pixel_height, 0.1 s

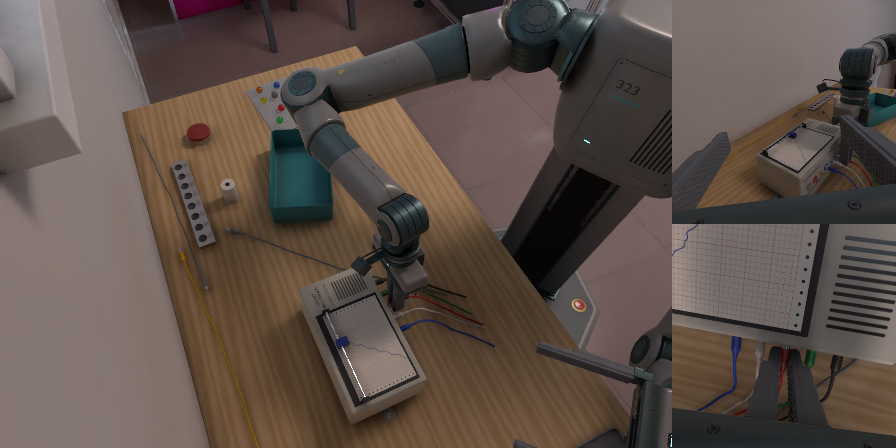R 118 897 392, 5 99 -12, -40 14 91, 10. L 267 661 150, -89 16 42, 41 -6 91, 128. Base. Camera 948, -1 84 55, 100 1 0

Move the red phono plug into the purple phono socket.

R392302051500500500490 L535395287500500500500 B500500500
